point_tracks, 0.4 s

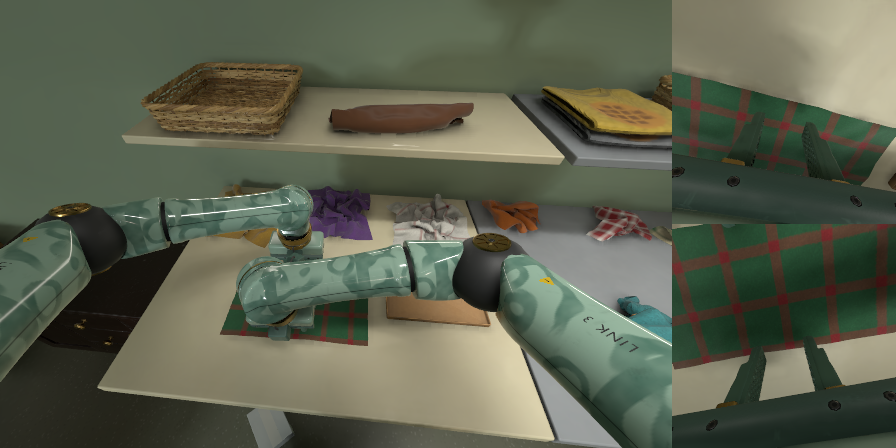R -93 209 544, 2 56 83, 100 2 -3, 42. L -82 113 636, 1 69 72, 100 2 -3, 42. Base. Head 6 46. Camera 1406, 0 -70 -72
0: (279.0, 306.5, 0.445)
1: (275.3, 323.5, 0.545)
2: (305.2, 324.4, 0.543)
10: (295.2, 237.5, 0.550)
11: (313.8, 270.1, 0.635)
12: (288.2, 269.5, 0.637)
base: (0.000, 0.000, 0.000)
head: (0.098, 0.800)

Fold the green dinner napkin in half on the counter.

0: (278.2, 306.3, 0.446)
1: (274.6, 323.0, 0.546)
2: (304.4, 324.6, 0.543)
10: (296.2, 237.6, 0.551)
11: (314.7, 270.5, 0.636)
12: (289.2, 269.2, 0.639)
